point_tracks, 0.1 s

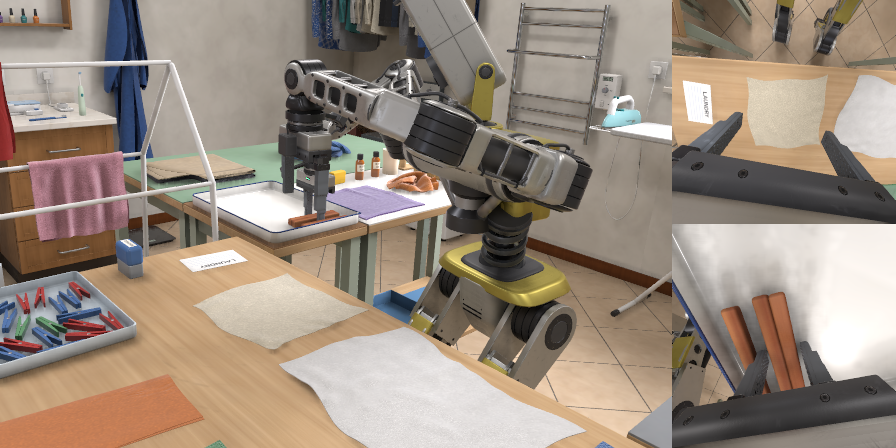R -58 -21 1707, -4 95 32, -62 -27 74, 45. L -59 -53 1159, -4 95 32, 52 29 -80, 110. Base. Camera 549, 4 -95 -32
0: (314.7, 171.5, 1.669)
1: (320.7, 218.3, 1.684)
2: (306.3, 211.9, 1.731)
10: (304.0, 128.2, 1.121)
11: (320.4, 203.3, 1.107)
12: (286.1, 185.0, 1.211)
base: (0.000, 0.000, 0.000)

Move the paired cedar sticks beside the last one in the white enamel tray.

0: (314.7, 171.2, 1.669)
1: (321.3, 218.2, 1.681)
2: (305.8, 211.3, 1.733)
10: (304.1, 128.2, 1.121)
11: (320.4, 203.4, 1.107)
12: (286.1, 185.0, 1.211)
